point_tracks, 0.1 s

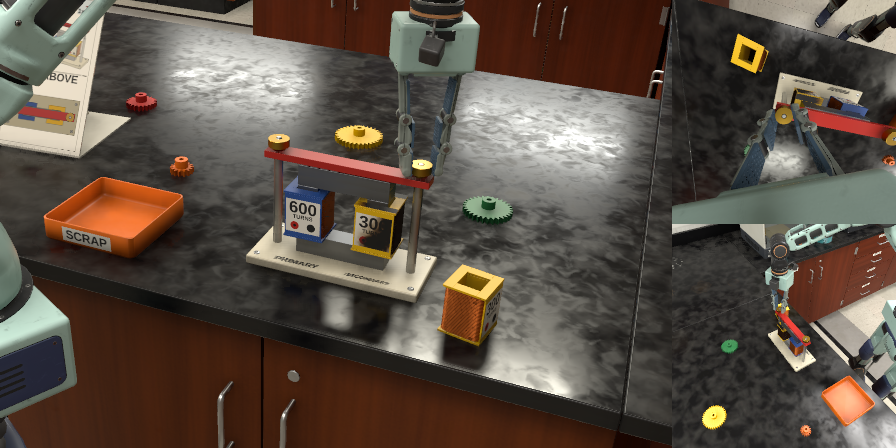R 111 -85 1119, -4 88 48, -99 3 -13, 27. Base. Camera 649, 5 -87 -48
0: (429.8, 66.8, 1.061)
1: (438.8, 156.4, 1.122)
2: (403.2, 157.0, 1.115)
base: (0.000, 0.000, 0.000)

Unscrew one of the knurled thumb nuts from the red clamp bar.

0: (430.2, 67.5, 1.062)
1: (428.1, 155.5, 1.125)
2: (414.8, 158.9, 1.114)
